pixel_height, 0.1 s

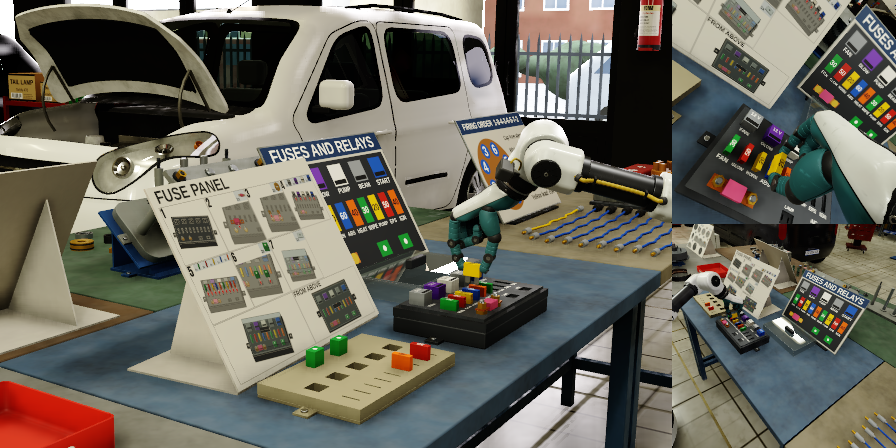R 225 347 1461, 0 100 0, -83 0 55, 14, tips 15 27 124, 15 66 125, 7 45 62, -10 42 56, -22 42 51. Base. Camera 457, 0 19 98, 100 -1 0

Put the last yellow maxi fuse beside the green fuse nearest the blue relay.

R483257109500500500486t502518495i503483494m500499501r500500500l500500500 B500500500
